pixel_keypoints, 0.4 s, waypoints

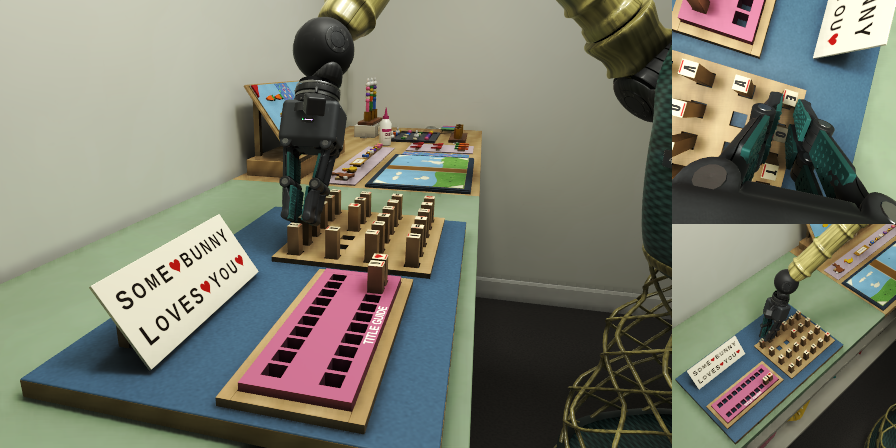R -46 -20 699, -12 98 -12, -96 -9 25, 15. Camera 1036, 1 -95 -30

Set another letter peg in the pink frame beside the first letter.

R477339494476467495455465493
